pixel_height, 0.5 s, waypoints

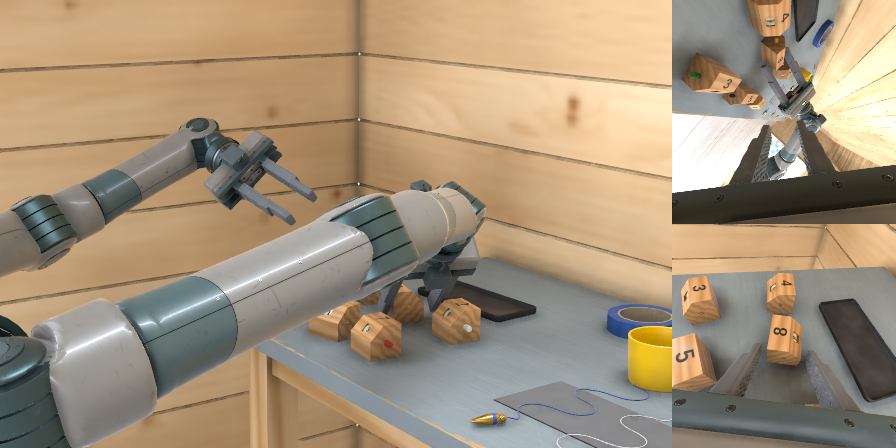R 115 508 1682, -19 71 68, 97 0 26, 70. L -61 364 1742, 67 28 -69, 66 -66 37, 40. Camera 539, 0 22 98, 100 0 0

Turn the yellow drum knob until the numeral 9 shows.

R415249124 L296204175
